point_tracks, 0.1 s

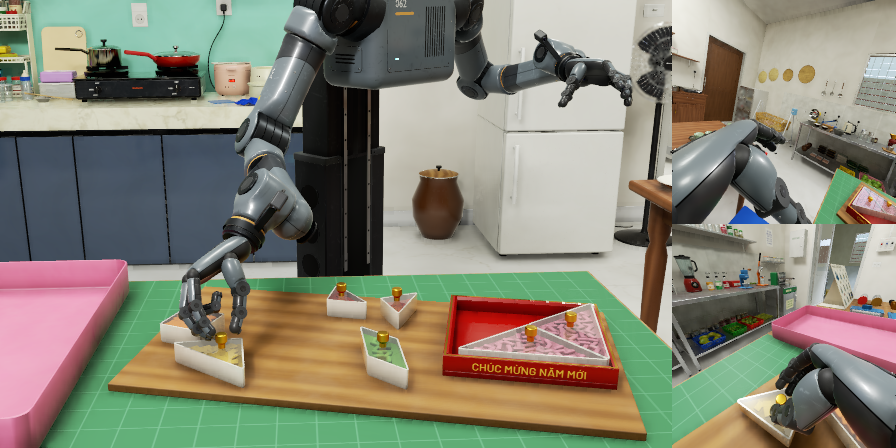R -162 144 1082, 22 93 -30, -93 11 -35, 20, tips 17 28 123, 25 64 125, 6 65 125, -13 40 66. L 521 -261 1558, -26 75 -61, -84 14 53, 96, tips 17 13 122, 29 -106 123, 6 -107 125, -18 -107 121. Base. Camera 512, -1 -96 -28
0: (205.6, 245.0, 1.117)
1: (233.9, 322.7, 1.089)
2: (205.7, 327.1, 1.075)
3: (0.017, 0.028, 0.123)
4: (0.025, 0.064, 0.125)
5: (0.006, 0.065, 0.125)
6: (-0.013, 0.040, 0.066)
10: (594.9, 58.2, 1.632)
11: (563.1, 100.8, 1.589)
12: (621.1, 88.0, 1.528)
13: (0.017, 0.013, 0.122)
14: (0.029, -0.106, 0.123)
15: (0.006, -0.107, 0.125)
16: (-0.018, -0.107, 0.121)
base: (0.000, 0.000, 0.000)

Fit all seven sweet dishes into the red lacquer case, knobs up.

0: (206.0, 251.6, 1.120)
1: (231.5, 329.7, 1.090)
2: (208.9, 333.3, 1.079)
3: (0.017, 0.031, 0.123)
4: (0.024, 0.057, 0.124)
5: (0.006, 0.060, 0.125)
